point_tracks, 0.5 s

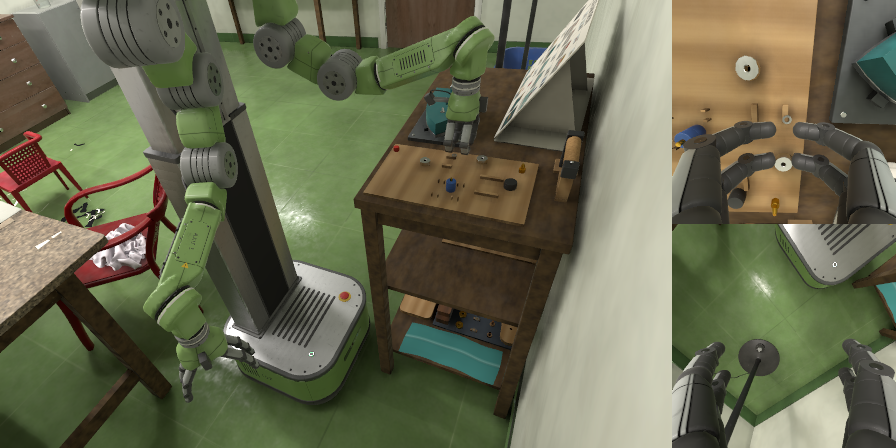R -249 321 883, 14 73 67, 89 -39 24, 126, tips 18 -74 147, 18 74 147, -18 74 147, -18 -74 147. L 305 -186 1002, 13 73 67, 44 -65 62, 16, tips 19 16 130, 18 -16 130, -18 -16 131, -18 16 130. Base. Camera 1483, -14 -73 -67
0: (199.4, 342.4, 0.802)
1: (186.2, 388.4, 0.865)
2: (251.3, 356.3, 0.900)
3: (0.018, -0.074, 0.147)
4: (0.018, 0.074, 0.147)
5: (-0.018, 0.074, 0.147)
6: (-0.018, -0.074, 0.147)
10: (463.5, 101.3, 0.922)
11: (461.5, 143.0, 1.013)
12: (457.8, 150.8, 0.991)
13: (0.019, 0.016, 0.130)
14: (0.018, -0.016, 0.130)
15: (-0.018, -0.016, 0.131)
16: (-0.018, 0.016, 0.130)
base: (0.000, 0.000, 0.000)

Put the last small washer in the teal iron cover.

0: (199.4, 342.3, 0.802)
1: (186.2, 388.3, 0.866)
2: (251.3, 356.2, 0.900)
10: (463.7, 105.2, 0.929)
11: (462.1, 146.0, 1.022)
12: (458.1, 154.7, 0.997)
13: (0.019, 0.018, 0.130)
14: (0.018, -0.018, 0.130)
15: (-0.018, -0.017, 0.130)
16: (-0.018, 0.017, 0.130)
